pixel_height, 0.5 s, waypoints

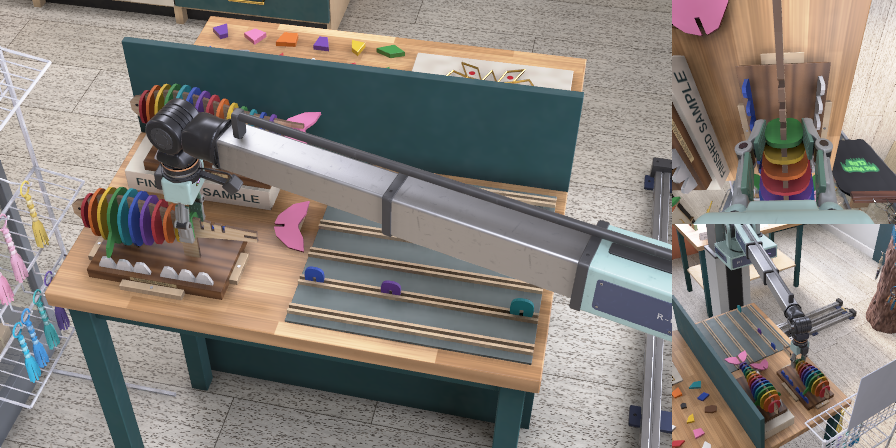R -305 1287 1309, -1 100 1, -25 1 -97, 44. Base. Camera 1384, -3 70 71, 100 4 0

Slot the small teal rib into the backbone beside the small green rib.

R191221103500500500513 B500500500
